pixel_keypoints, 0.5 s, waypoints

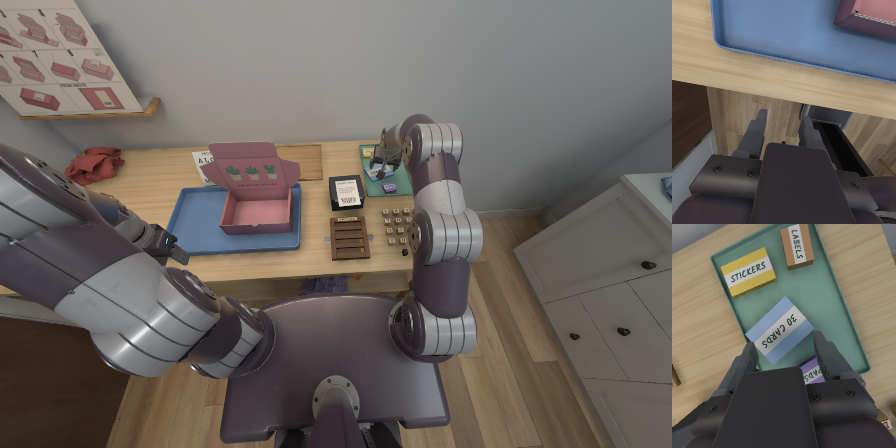R 186 -229 883, 7 12 99, 99 14 -8, 80. L -437 96 603, -2 51 86, 100 -4 4, 47. Base. Camera 1503, 0 -52 -85

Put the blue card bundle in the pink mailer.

R547392534529408530556413529 L305522500351551500325553500
